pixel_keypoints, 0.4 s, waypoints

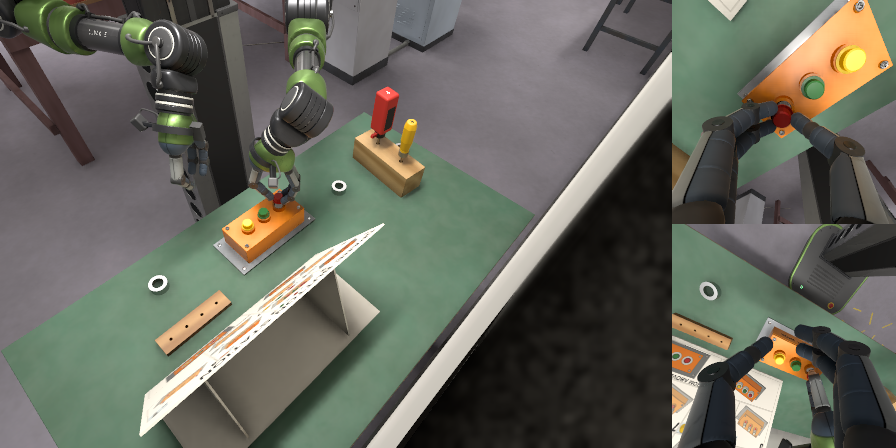R -283 -95 774, -6 61 79, 14 -78 61, 24, tips 0 -21 145, 12 20 147, -12 20 147. L -131 -65 867, -3 61 79, -100 1 -5, 14, tips 0 15 145, 12 -15 146, -12 -15 146. Base. Camera 1604, 6 -61 -79

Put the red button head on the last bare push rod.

R342355500354437503361417498t500500500i500500500m500501500 L435402511436460511445460510t500497499i500503499m500503499 B501500500
